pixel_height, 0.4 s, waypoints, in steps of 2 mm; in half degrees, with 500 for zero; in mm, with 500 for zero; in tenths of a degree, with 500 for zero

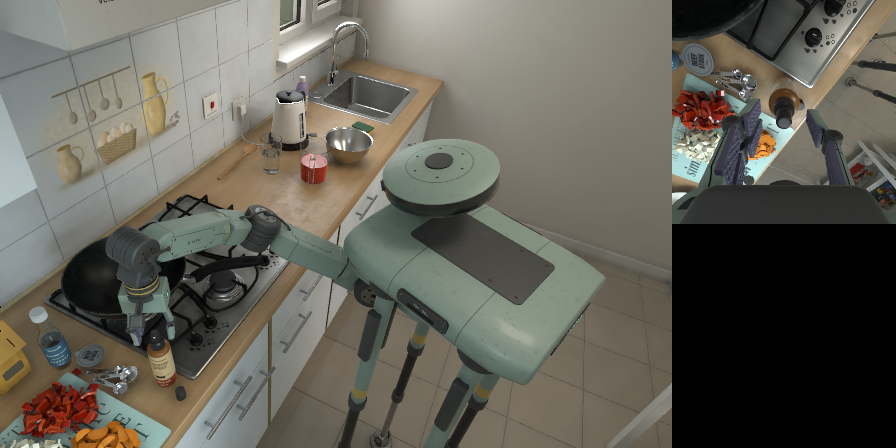R -314 837 602, 0 100 0, 99 0 12, 55. Base. Camera 1934, 6 63 77, 100 -10 0

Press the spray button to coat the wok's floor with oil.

R154331549500500500454 B500500500
